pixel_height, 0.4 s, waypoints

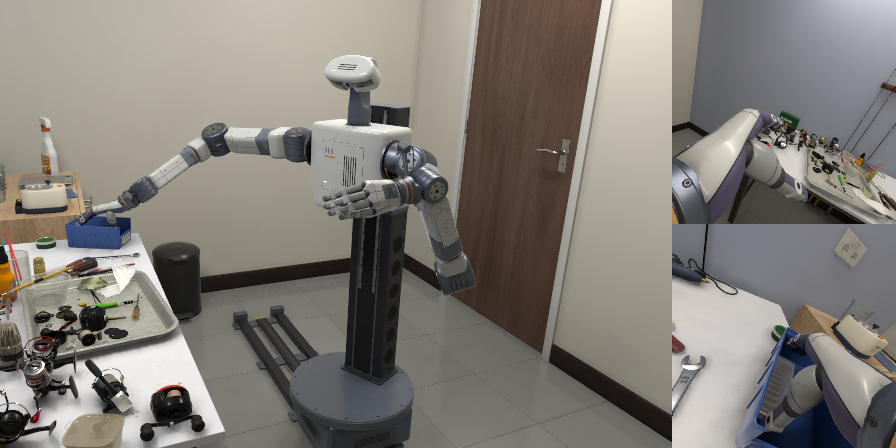R -786 628 1809, -28 94 -19, -96 -28 0, 96, tips 15 -18 120, 21 111 121, 4 112 122, -12 112 118, -28 109 99. L 17 325 1227, -89 41 18, 32 29 90, 96, tips 15 12 123, 21 -106 124, 4 -106 125, -13 -107 122, -28 -104 102. Base. Camera 671, 1 29 96, 100 -4 0

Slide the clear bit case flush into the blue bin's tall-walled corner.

R090230057494497531500t500500500i500500500m500500500r500500500l500501499 L336201345 B500500500
